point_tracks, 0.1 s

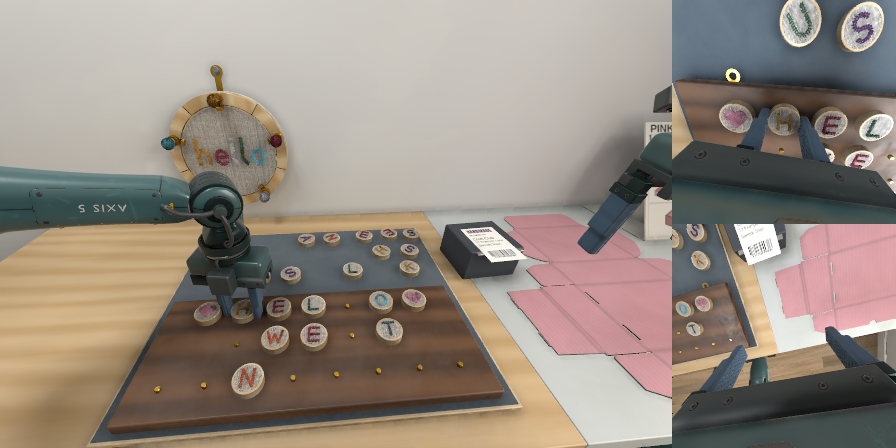R 358 17 318, 0 77 64, 100 -5 5, 110. L -159 145 464, 0 85 52, 100 4 -6, 40. Base. Camera 412, 0 -85 -53
0: (737.0, 138.8, 0.241)
1: (587.5, 240.5, 0.315)
2: (691.8, 235.1, 0.321)
10: (227.7, 251.9, 0.402)
11: (259.3, 308.8, 0.462)
12: (224.9, 306.8, 0.466)
base: (0.000, 0.000, 0.000)

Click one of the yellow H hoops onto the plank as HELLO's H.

0: (737.9, 139.0, 0.241)
1: (588.0, 240.7, 0.314)
2: (692.3, 235.3, 0.321)
10: (227.8, 249.8, 0.399)
11: (262.5, 307.4, 0.460)
12: (222.2, 305.1, 0.464)
